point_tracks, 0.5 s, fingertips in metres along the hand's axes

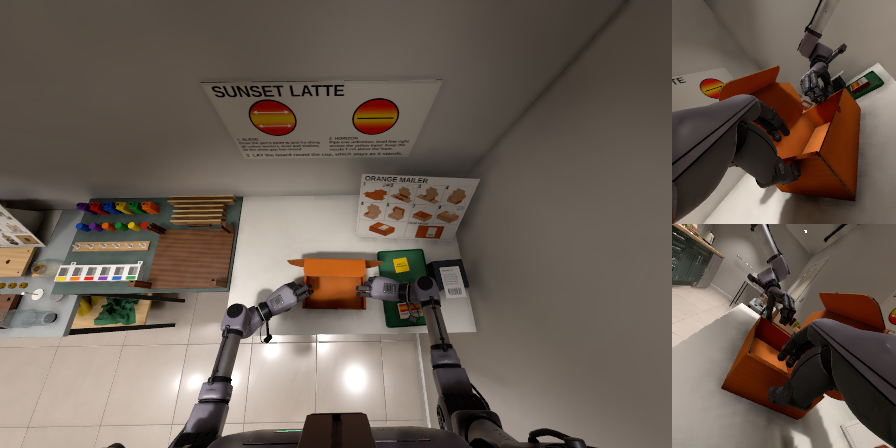R 111 260 869, -47 24 85, -87 -30 -40, 40, tips 15 19 124, 23 74 126, 5 73 125, -11 40 66, -27 38 60. L -115 257 853, 51 -5 86, -67 59 44, 44, tips 15 -17 124, 23 -76 125, 5 -76 125, -11 -40 66, -27 -38 59. Base. Camera 976, 0 -36 -93
0: (385.8, 292.6, 0.767)
1: (371.1, 293.6, 0.881)
2: (358.1, 290.8, 0.857)
3 thumb: (0.015, 0.019, 0.124)
4 index: (0.023, 0.074, 0.126)
5 middle: (0.005, 0.073, 0.125)
6 ring: (-0.011, 0.040, 0.066)
7 little: (-0.027, 0.038, 0.060)
10: (280.4, 304.4, 0.751)
11: (298.4, 296.8, 0.868)
12: (309.1, 288.8, 0.839)
13 thumb: (0.015, -0.017, 0.124)
14 index: (0.023, -0.076, 0.125)
15 middle: (0.005, -0.076, 0.125)
16 ring: (-0.011, -0.040, 0.066)
17 little: (-0.027, -0.038, 0.059)
base: (0.000, 0.000, 0.000)

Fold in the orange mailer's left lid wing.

0: (387.1, 291.6, 0.733)
1: (371.6, 292.9, 0.847)
2: (358.0, 289.9, 0.823)
4 index: (0.023, 0.074, 0.125)
5 middle: (0.005, 0.074, 0.125)
6 ring: (-0.012, 0.040, 0.065)
10: (279.7, 304.2, 0.741)
11: (298.1, 296.5, 0.858)
12: (308.8, 288.5, 0.829)
13 thumb: (0.015, -0.016, 0.124)
15 middle: (0.005, -0.075, 0.125)
16 ring: (-0.012, -0.041, 0.065)
17 little: (-0.027, -0.037, 0.059)
